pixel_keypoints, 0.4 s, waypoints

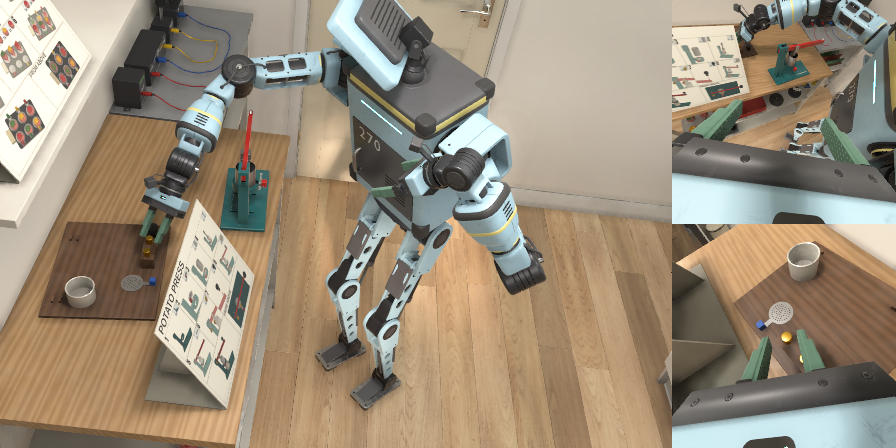R -490 31 1954, -40 92 1, -88 -39 27, 36. L 129 -103 1689, -65 5 76, 62 -54 57, 110. Base. Camera 1533, 10 -71 -70

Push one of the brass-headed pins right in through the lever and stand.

R331475508321543508304530508 L594424500 B500500500
